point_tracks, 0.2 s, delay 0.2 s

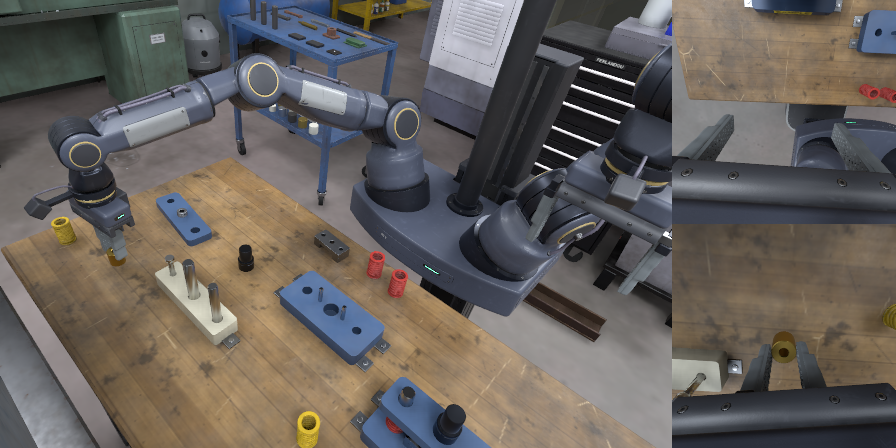R -419 46 787, -10 76 64, -83 -42 37, 27. L 311 41 533, -9 76 65, -70 -51 50, 110. Base. Camera 636, 9 -76 -64
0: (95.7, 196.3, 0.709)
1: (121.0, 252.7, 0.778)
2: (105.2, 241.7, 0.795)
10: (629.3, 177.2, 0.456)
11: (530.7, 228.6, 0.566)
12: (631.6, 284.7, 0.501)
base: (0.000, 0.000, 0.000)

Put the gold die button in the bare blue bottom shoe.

0: (100.2, 155.8, 0.649)
1: (123.0, 217.1, 0.723)
2: (114.2, 213.3, 0.729)
10: (629.7, 177.1, 0.456)
11: (530.9, 228.6, 0.566)
12: (631.9, 284.6, 0.501)
